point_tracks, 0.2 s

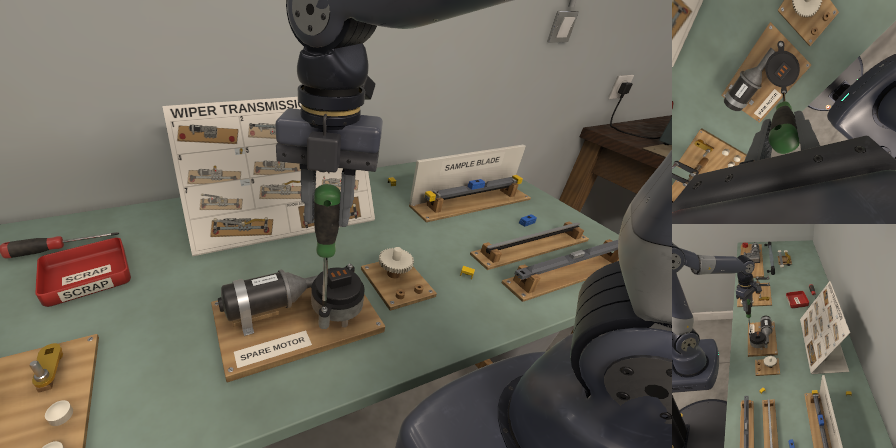R -11 -14 468, -4 83 55, 99 12 -11, 32. Base. Camera 1359, 4 -83 -56
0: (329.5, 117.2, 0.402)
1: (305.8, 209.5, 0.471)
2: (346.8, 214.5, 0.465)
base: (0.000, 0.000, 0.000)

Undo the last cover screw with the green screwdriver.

0: (330.0, 116.6, 0.402)
1: (313.0, 205.1, 0.479)
2: (339.8, 217.8, 0.457)
